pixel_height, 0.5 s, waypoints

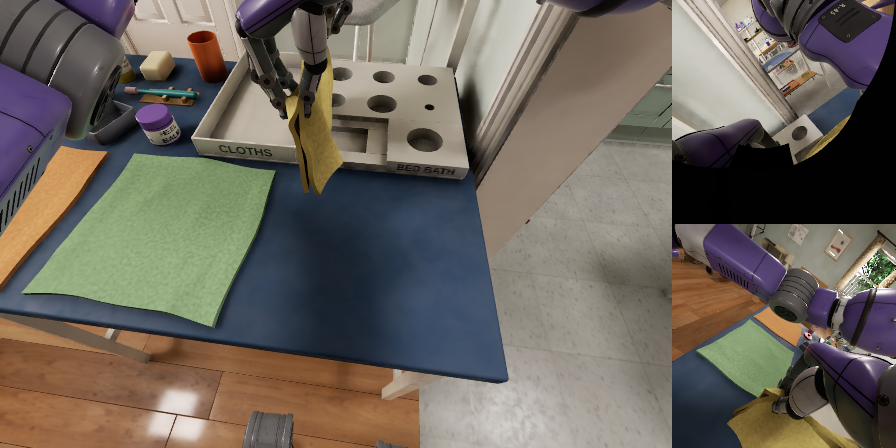R -47 190 287, 0 100 0, -99 0 13, 2, tips 17 36 126, 22 53 127, 8 51 127, -12 48 122. L -26 187 445, 0 100 1, -99 0 13, 0, tips 15 -47 121, 21 -52 126, 3 -56 124, -12 -49 122. Base. Head 8 56. Camera 354, 0 83 56, 100 0 0

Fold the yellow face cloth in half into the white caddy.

R290102163500500500498t504540480i497476489m496486493r500500499 L315031165500500500500t504476486i498520490m502508496r500499500 B546562501 E500499
